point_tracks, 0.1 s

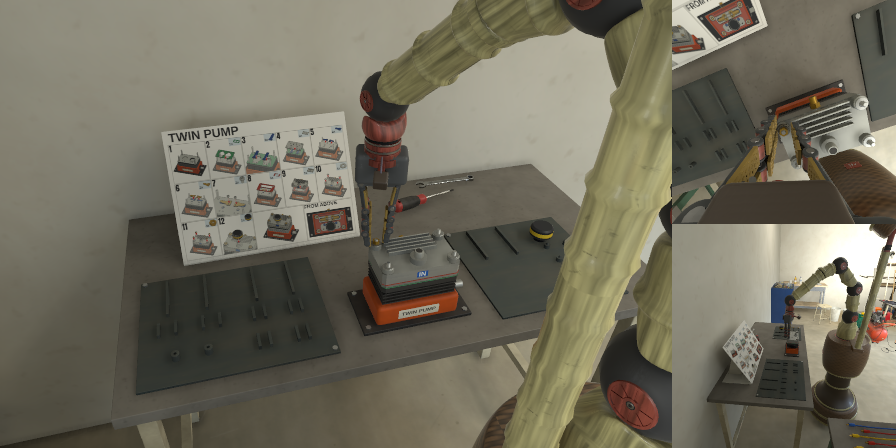R 79 16 1021, -1 81 59, 100 4 -4, 22. Base. Camera 1582, 0 -81 -59
0: (379.4, 178.0, 0.950)
1: (365.2, 230.6, 1.022)
2: (386.8, 231.5, 1.020)
base: (0.000, 0.000, 0.000)

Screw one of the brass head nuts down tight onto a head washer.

0: (377.5, 178.3, 0.951)
1: (364.6, 234.2, 1.014)
2: (383.5, 228.7, 1.029)
